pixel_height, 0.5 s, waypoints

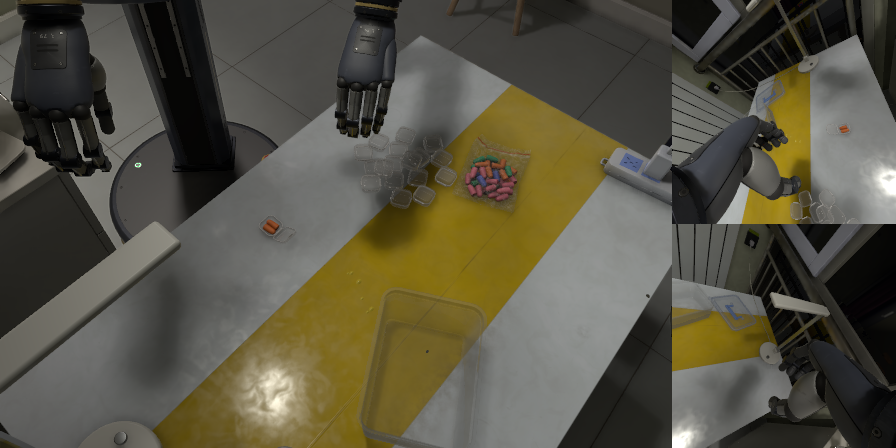R -258 469 419, 0 100 0, 6 0 -100, 42, tips 15 18 124, 21 74 126, 4 76 125, -12 76 122, -27 78 109. L 33 591 598, 0 100 0, 22 0 98, 55, tips 15 -13 124, 21 -82 126, 4 -85 125, -12 -85 122, -27 -85 109. Camera 829, 1 83 55, 100 -1 0

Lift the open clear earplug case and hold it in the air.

R101142360500500500490t500504500i500496500m500496500r500496500l500496500 L308146187499520500503t500503500i500499500m500502500r500501500l500500500
